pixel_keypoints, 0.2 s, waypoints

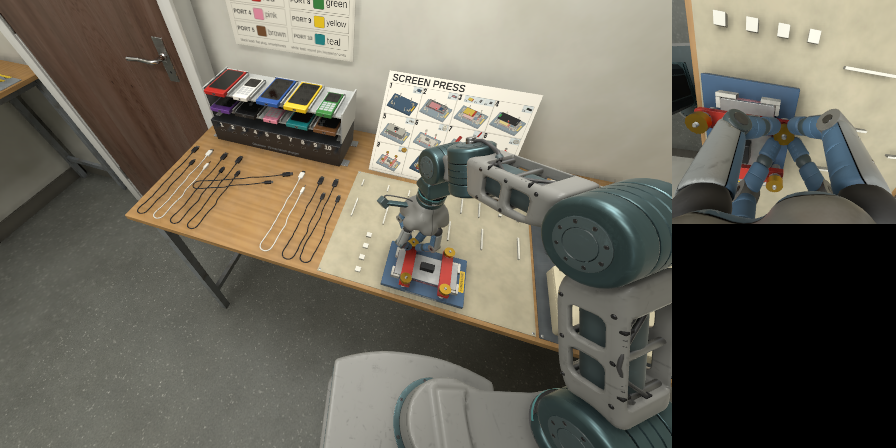R 201 44 760, 0 60 80, 81 -47 35, 19, tips 0 -19 156, 19 0 156, 0 19 157, -19 0 157. Base. Camera 690, 0 -60 -80

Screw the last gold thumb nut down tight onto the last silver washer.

R588479500572524508581523492t500512494i481500490m500478488r522500488 B500500500
